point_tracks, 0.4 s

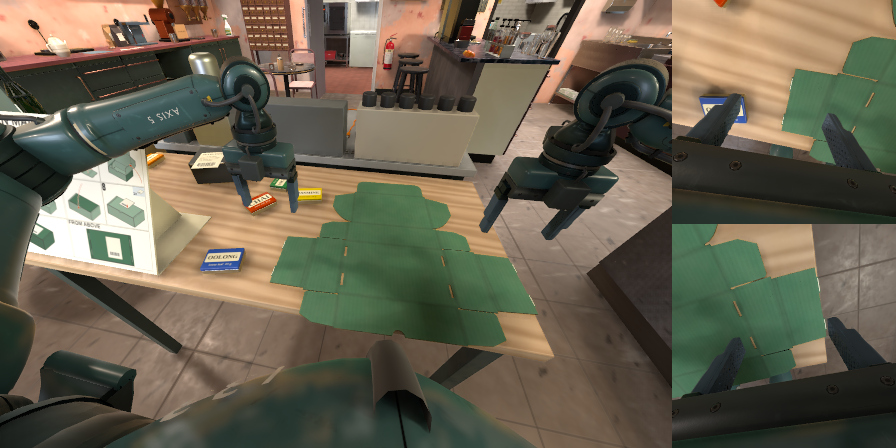R 319 7 394, 1 73 68, 98 12 -14, 92. L -135 -44 458, -3 74 68, 99 13 -11, 90. Base. Head 11 43. Camera 405, 0 -73 -68
0: (563.4, 165.0, 0.312)
1: (482.2, 223.1, 0.402)
2: (552.4, 230.9, 0.386)
10: (256.9, 144.3, 0.377)
11: (295.2, 204.8, 0.452)
12: (243.8, 198.2, 0.464)
base: (0.000, 0.000, 0.000)
head: (0.200, 0.750)

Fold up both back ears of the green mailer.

0: (521.7, 178.6, 0.397)
1: (478.4, 226.4, 0.483)
2: (508.4, 228.1, 0.474)
10: (300.0, 165.9, 0.443)
11: (313.5, 213.9, 0.524)
12: (289.8, 210.3, 0.526)
